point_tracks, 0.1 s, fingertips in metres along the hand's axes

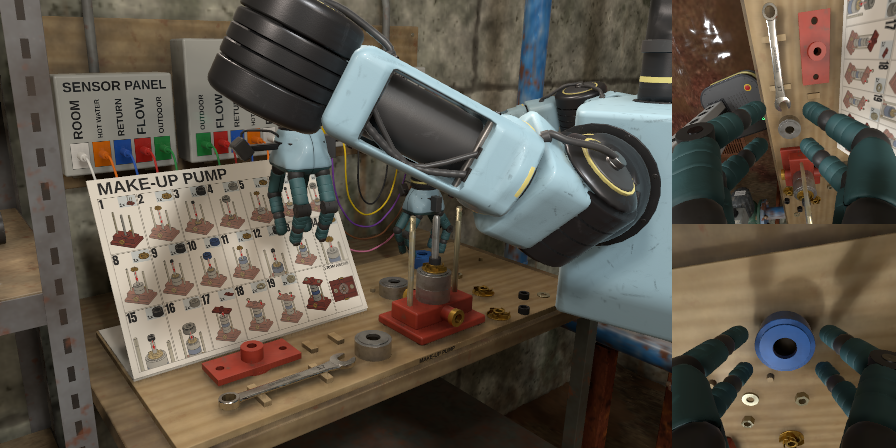R 187 51 1289, 0 96 28, 88 -13 45, 58, tips 18 -37 131, 19 37 131, -19 37 131, -19 -37 131. L -47 5 795, 0 96 28, -46 -25 85, 29, tips 19 23 131, 19 -23 131, -19 -23 131, -19 23 131. Base. Camera 464, 0 -96 -28
0: (423.3, 192.5, 1.256)
1: (406.1, 249.1, 1.272)
2: (435.6, 243.8, 1.307)
3 thumb: (0.018, -0.037, 0.131)
4 index: (0.019, 0.037, 0.131)
5 middle: (-0.019, 0.037, 0.131)
6 ring: (-0.019, -0.037, 0.131)
10: (298.8, 137.2, 0.761)
11: (292.7, 222.5, 0.816)
12: (307.9, 231.8, 0.774)
13 thumb: (0.019, 0.023, 0.131)
14 index: (0.019, -0.023, 0.131)
15 middle: (-0.019, -0.023, 0.131)
16 ring: (-0.019, 0.023, 0.131)
base: (0.000, 0.000, 0.000)

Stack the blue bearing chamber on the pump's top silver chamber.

0: (423.1, 199.1, 1.260)
1: (405.9, 255.4, 1.277)
2: (435.4, 250.0, 1.312)
6 ring: (-0.019, -0.038, 0.131)
10: (299.0, 137.2, 0.761)
11: (292.9, 222.4, 0.816)
12: (308.1, 231.8, 0.774)
15 middle: (-0.019, -0.022, 0.130)
16 ring: (-0.019, 0.023, 0.132)
